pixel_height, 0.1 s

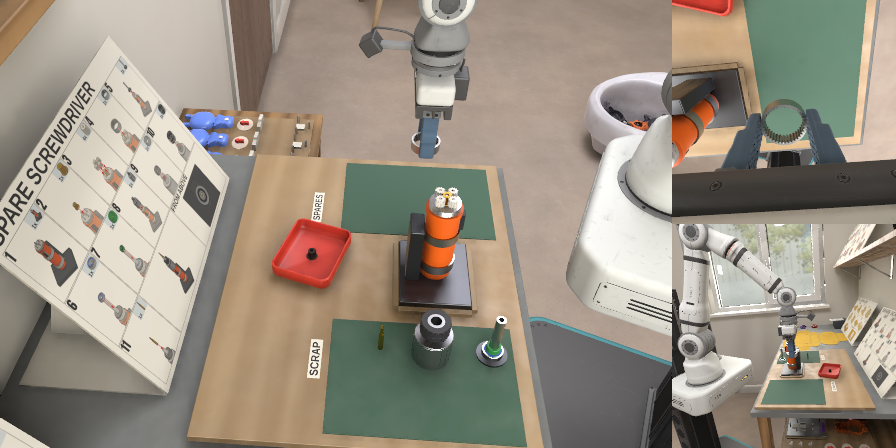R 134 567 762, 0 100 0, 7 0 100, 40. Camera 734, 1 70 72, 100 -1 0

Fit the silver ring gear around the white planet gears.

R434141194499500500490
